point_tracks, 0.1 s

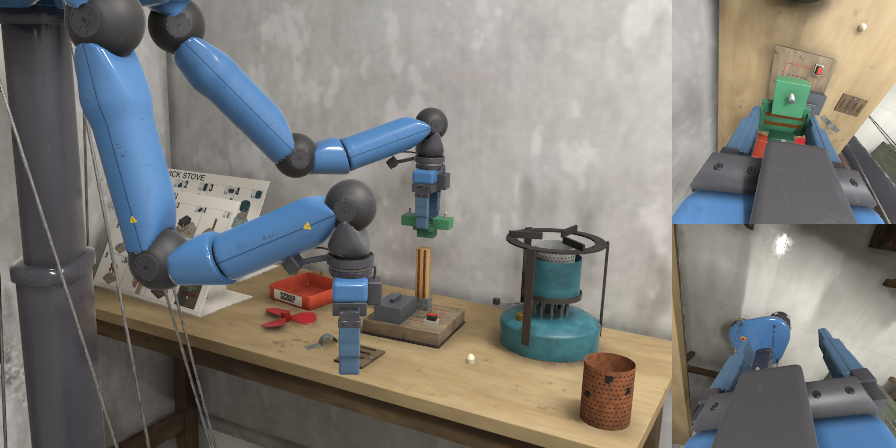R 21 190 1146, 0 97 24, -4 24 -97, 94. L 213 -9 1786, -1 97 23, -44 20 -87, 64. Base. Camera 666, 0 -97 -24
0: (349.5, 273.7, 1.117)
1: (349.8, 336.0, 1.201)
2: (348.1, 366.3, 1.090)
10: (428.4, 168.4, 1.759)
11: (420.1, 222.9, 1.750)
12: (432.3, 215.9, 1.823)
base: (0.000, 0.000, 0.000)

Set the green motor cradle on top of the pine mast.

0: (349.8, 274.0, 1.117)
1: (350.1, 336.3, 1.200)
2: (348.4, 366.7, 1.090)
10: (425.6, 173.5, 1.763)
11: (417.6, 227.5, 1.759)
12: (429.7, 221.0, 1.824)
